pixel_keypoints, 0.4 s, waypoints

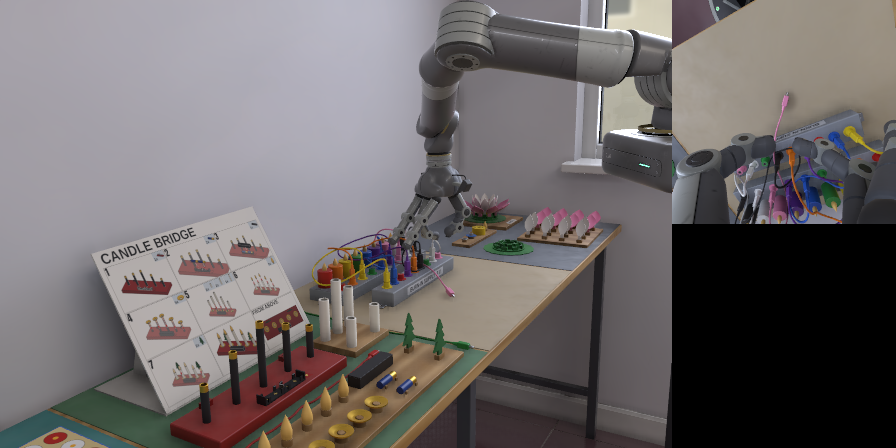R 258 30 1661, 8 97 24, -86 19 -47, 19, tips 0 -22 158, 30 124 157, 0 20 160, -30 123 158. Base. Camera 570, -4 -97 -23

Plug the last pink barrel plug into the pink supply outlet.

R612503503619572503605578498t500499500i500500500m500500500r500502498 B500500500
